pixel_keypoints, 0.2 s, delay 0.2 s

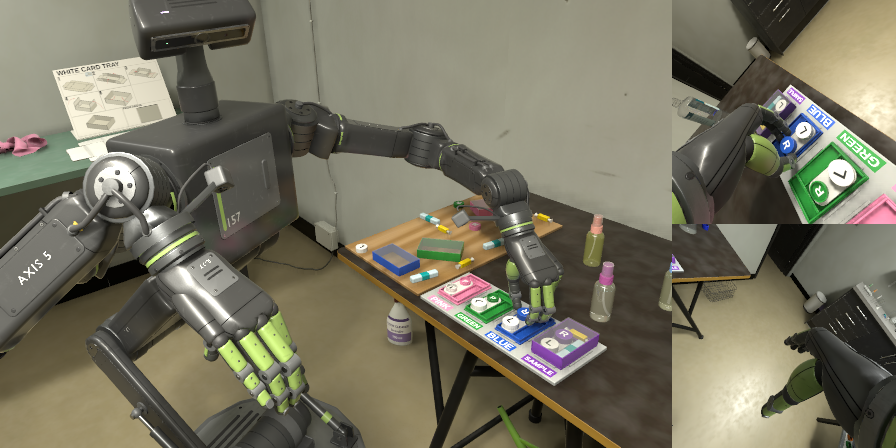R -88 151 552, 8 89 44, 84 17 -51, 96, tips 15 -12 123, 21 106 124, 4 106 125, -13 107 122, -28 104 102. L 342 156 949, 8 89 45, -33 -40 85, 29, tips 15 -25 124, 24 -70 125, 7 -69 125, -10 -43 56, -22 -42 51. Base. Camera 620, -8 -89 -44

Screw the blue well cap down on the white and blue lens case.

R397568500 L692541501671623490703631511t500502500i500499500m500498500r500502508l501503505 B500500500
